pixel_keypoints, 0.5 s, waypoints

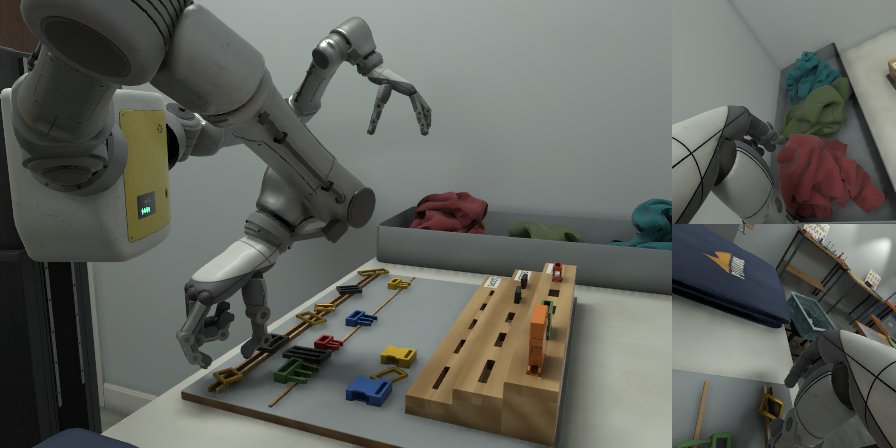R -130 162 668, -3 99 16, -80 7 -59, 23, tips 15 23 122, 17 79 124, 6 47 80, -11 44 71. L 143 -219 1289, 0 98 19, -100 -1 3, 104, tips 9 10 133, 25 -112 135, 6 -113 135, -11 -113 131. Base. Camera 329, 0 -98 -19

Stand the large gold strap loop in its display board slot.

R391540497408681499372693495t500500500i500500500m500500500r500500500 L561278500
